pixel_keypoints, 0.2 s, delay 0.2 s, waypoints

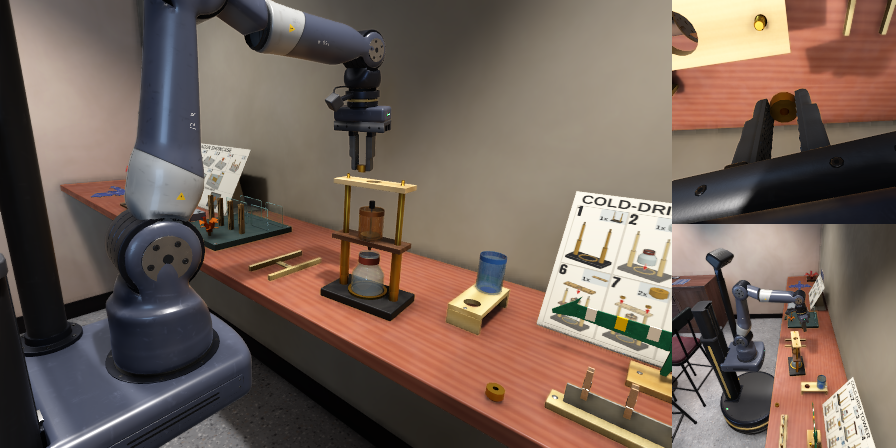R 57 -129 796, 2 92 39, -89 -16 42, 22. Base. Camera 360, 4 -96 -27

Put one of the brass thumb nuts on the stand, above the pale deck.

R512295418521391423506390420 B500500500
